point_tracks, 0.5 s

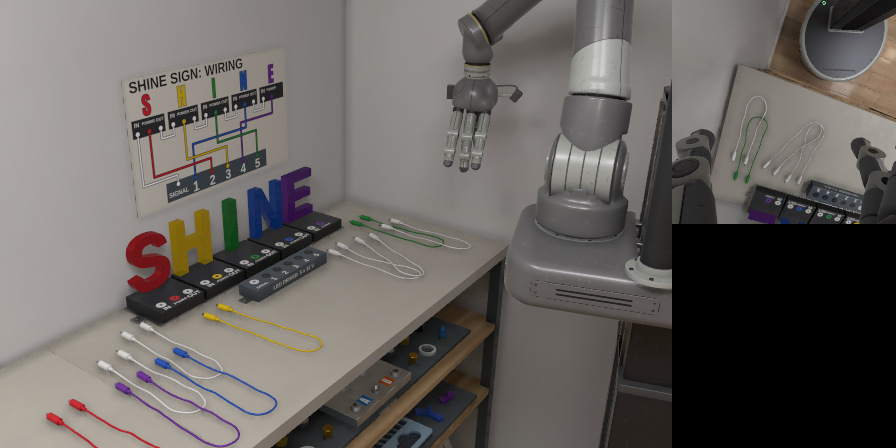R 316 -170 1706, 1 92 40, -34 37 -86, 152, tips 0 -93 176, 30 121 160, 0 90 178, -30 121 160. Base. Camera 804, -1 -92 -40
0: (474.2, 99.6, 1.658)
1: (477.0, 140.1, 1.780)
2: (463.7, 161.4, 1.631)
3: (0.000, -0.093, 0.176)
4: (0.030, 0.121, 0.160)
5: (0.000, 0.090, 0.178)
6: (-0.030, 0.121, 0.160)
base: (0.000, 0.000, 0.000)

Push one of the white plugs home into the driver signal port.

0: (468.8, 101.7, 1.661)
1: (476.2, 142.6, 1.773)
2: (456.3, 162.4, 1.646)
3: (0.000, -0.080, 0.176)
4: (0.030, 0.124, 0.157)
5: (0.000, 0.078, 0.178)
6: (-0.030, 0.124, 0.157)
